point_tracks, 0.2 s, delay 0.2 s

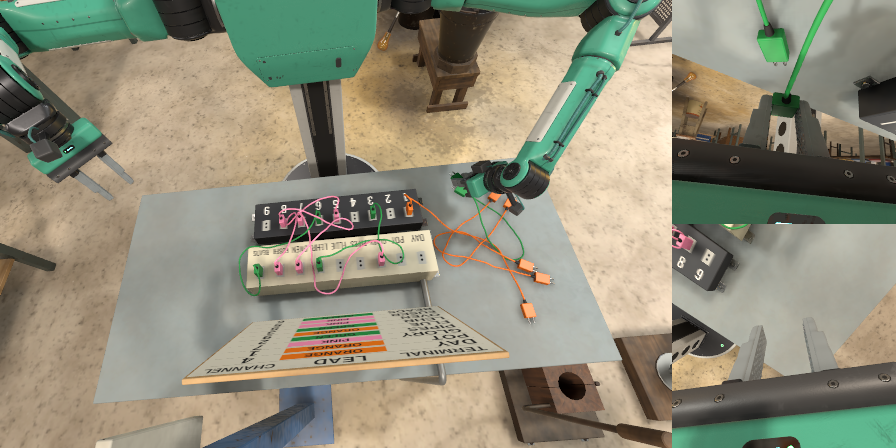R -439 -77 620, 27 56 78, -65 70 -28, 38. L 349 -125 868, -27 -13 95, -86 48 -18, 24. Camera 818, -7 -44 -90
0: (57.1, 138.0, 0.527)
1: (127.3, 175.2, 0.629)
2: (102.6, 194.5, 0.612)
10: (492.4, 178.3, 0.753)
11: (453.8, 182.0, 0.864)
12: (466.1, 174.8, 0.872)

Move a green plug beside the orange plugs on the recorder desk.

0: (57.2, 138.2, 0.527)
1: (127.4, 175.4, 0.629)
2: (102.7, 194.7, 0.612)
10: (515.3, 176.1, 0.735)
11: (486.1, 173.2, 0.852)
12: (493.3, 172.2, 0.851)
